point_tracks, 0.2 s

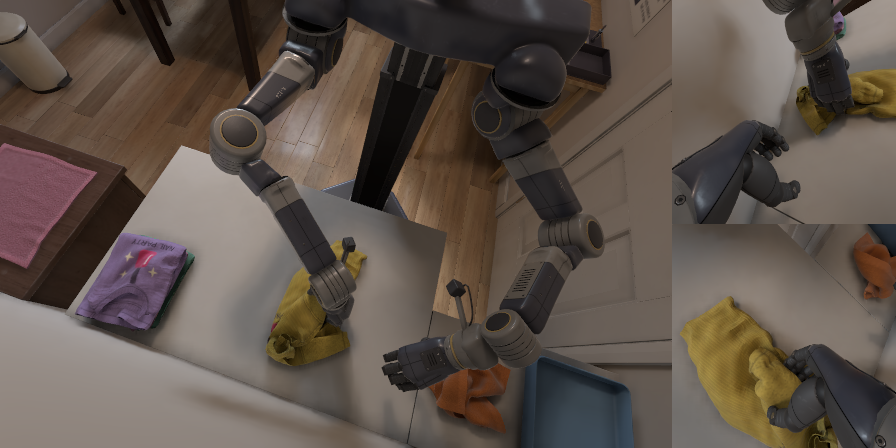R -35 185 776, -57 16 80, 75 51 43, 52, tips 15 15 124, 21 81 125, 4 82 125, -12 79 122, -28 82 109. L 143 282 661, -11 42 90, 94 -24 23, 46, tips 15 -16 125, 21 -77 126, 4 -77 125, -13 -77 122, -28 -80 109. Base. Camera 1615, 7 -41 -91
0: (350.2, 298.5, 0.679)
1: (309.8, 290.9, 0.760)
2: (331.6, 302.5, 0.791)
3: (0.015, 0.015, 0.124)
4: (0.021, 0.081, 0.125)
5: (0.004, 0.082, 0.125)
6: (-0.012, 0.079, 0.122)
7: (-0.028, 0.082, 0.109)
10: (422.7, 352.8, 0.553)
11: (415.7, 350.0, 0.669)
12: (388.2, 360.2, 0.654)
13: (0.015, -0.016, 0.125)
14: (0.021, -0.077, 0.126)
15: (0.004, -0.077, 0.125)
16: (-0.013, -0.077, 0.122)
17: (-0.028, -0.080, 0.109)
base: (0.000, 0.000, 0.000)

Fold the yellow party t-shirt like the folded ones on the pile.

0: (351.8, 299.0, 0.678)
1: (312.5, 292.0, 0.761)
2: (331.6, 302.2, 0.788)
3: (0.015, 0.019, 0.124)
4: (0.021, 0.076, 0.125)
5: (0.004, 0.077, 0.125)
6: (-0.012, 0.075, 0.122)
7: (-0.028, 0.077, 0.109)
10: (422.8, 352.8, 0.553)
11: (415.8, 350.0, 0.669)
12: (388.2, 360.3, 0.654)
14: (0.021, -0.076, 0.126)
15: (0.004, -0.076, 0.125)
17: (-0.027, -0.080, 0.109)
